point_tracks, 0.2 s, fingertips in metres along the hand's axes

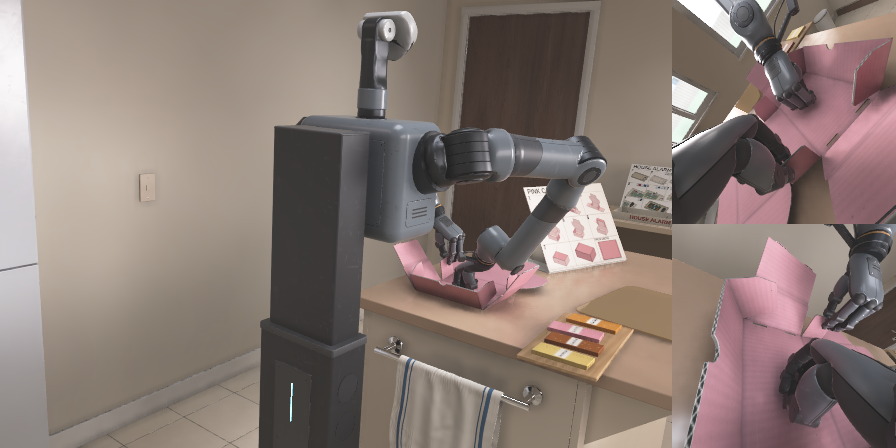R 364 211 1733, -7 97 23, -24 -24 94, 0, tips 14 50 101, 24 42 102, 6 43 72, -13 41 66. L 351 110 1878, 10 93 35, -67 -20 71, 0, tips 17 -37 123, 24 -52 125, 6 -50 125, -13 -42 56. Base. Camera 557, 5 -98 -22
0: (466.6, 256.5, 1.706)
1: (463.4, 297.9, 1.723)
2: (460.3, 295.4, 1.742)
3 thumb: (0.014, 0.050, 0.101)
4 index: (0.024, 0.042, 0.102)
5 middle: (0.006, 0.043, 0.072)
6 ring: (-0.013, 0.041, 0.066)
10: (446.6, 222.4, 1.835)
11: (445.3, 257.5, 1.885)
12: (450.5, 259.1, 1.870)
13 thumb: (0.017, -0.037, 0.123)
14 index: (0.024, -0.052, 0.125)
15 middle: (0.006, -0.050, 0.125)
16 ring: (-0.013, -0.042, 0.056)
base: (0.000, 0.000, 0.000)

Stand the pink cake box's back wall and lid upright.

0: (466.6, 263.2, 1.708)
1: (463.7, 304.7, 1.723)
2: (460.6, 302.3, 1.742)
3 thumb: (0.017, 0.042, 0.107)
4 index: (0.024, 0.050, 0.109)
5 middle: (0.006, 0.044, 0.074)
10: (441.2, 224.0, 1.816)
11: (443.5, 257.3, 1.875)
12: (448.6, 258.9, 1.861)
13 thumb: (0.019, -0.052, 0.118)
14 index: (0.023, -0.045, 0.122)
15 middle: (0.006, -0.043, 0.121)
